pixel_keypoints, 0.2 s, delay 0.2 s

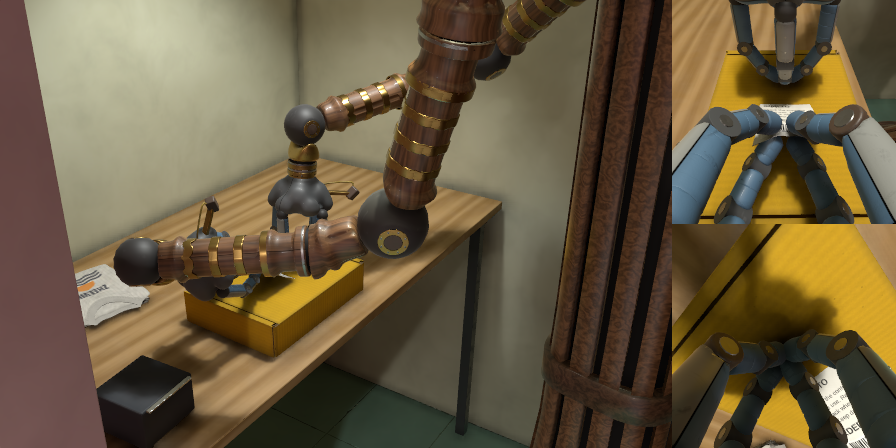R -82 70 1571, -7 94 33, -57 23 -79, 0, tips 0 -9 175, 13 -1 175, 0 5 176, -13 1 174. L -168 78 1444, 53 6 85, 74 -51 -43, 12, tips 0 17 179, 16 0 179, 1 -14 177, -17 0 179. Base. Camera 829, -1 -90 -43

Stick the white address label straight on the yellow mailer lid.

R463468501t500519487i470502478m500469475r526501480 L361545474417538471389567482t500520500i521500500m499472499r481500500 B500500500
